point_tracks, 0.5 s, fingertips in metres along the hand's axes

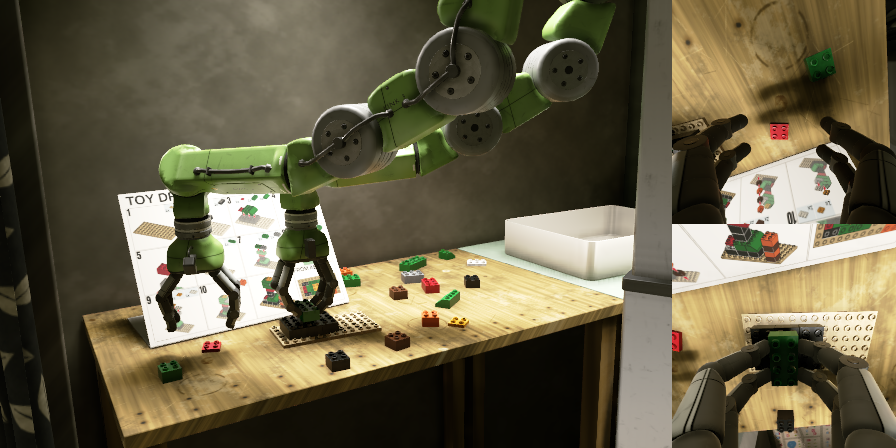R -56 151 1130, 4 98 20, 93 -11 35, 25, tips 19 -21 145, 18 21 146, -18 21 145, -18 -21 145. L -229 161 1045, 3 96 27, -100 5 -7, 81, tips 18 48 146, 18 -49 146, -18 -48 147, -18 48 146. Base. Camera 427, -4 -98 -20
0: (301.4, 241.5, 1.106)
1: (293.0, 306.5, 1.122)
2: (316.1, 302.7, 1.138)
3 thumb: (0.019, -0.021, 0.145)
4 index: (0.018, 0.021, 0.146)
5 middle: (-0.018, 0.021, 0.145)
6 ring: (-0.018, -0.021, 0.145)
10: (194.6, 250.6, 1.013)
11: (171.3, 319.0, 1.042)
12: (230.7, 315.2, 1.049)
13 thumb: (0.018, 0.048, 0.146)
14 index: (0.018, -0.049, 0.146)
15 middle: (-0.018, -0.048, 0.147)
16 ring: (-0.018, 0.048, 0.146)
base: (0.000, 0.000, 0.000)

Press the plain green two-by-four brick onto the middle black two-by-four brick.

0: (302.5, 241.2, 1.106)
1: (297.9, 305.5, 1.125)
2: (313.6, 303.0, 1.136)
3 thumb: (0.019, 0.003, 0.135)
4 index: (0.018, -0.012, 0.130)
5 middle: (-0.018, -0.011, 0.130)
6 ring: (-0.018, 0.012, 0.129)
10: (195.7, 249.8, 1.013)
11: (172.3, 318.2, 1.042)
12: (231.6, 314.4, 1.049)
15 middle: (-0.018, -0.048, 0.146)
